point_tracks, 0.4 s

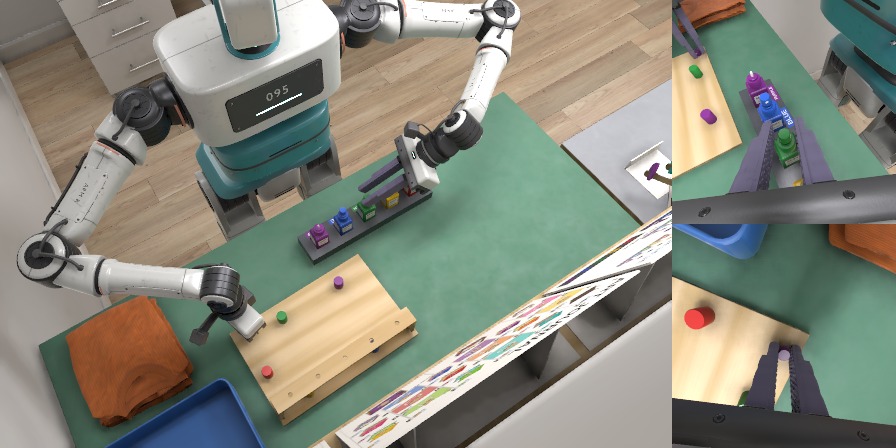R -194 230 1194, 3 47 88, -75 -57 33, 14. L 69 -65 1236, -70 46 54, -21 -86 47, 26. Base. Camera 1178, -3 -47 -88
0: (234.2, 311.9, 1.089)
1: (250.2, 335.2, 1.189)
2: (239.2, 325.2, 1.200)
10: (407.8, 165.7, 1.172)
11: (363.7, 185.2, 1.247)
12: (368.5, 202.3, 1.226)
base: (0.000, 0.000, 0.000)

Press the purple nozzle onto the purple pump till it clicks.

0: (236.6, 300.3, 1.067)
1: (250.6, 322.8, 1.170)
2: (243.5, 317.3, 1.176)
10: (408.3, 159.8, 1.141)
11: (364.0, 182.7, 1.216)
12: (370.3, 199.9, 1.195)
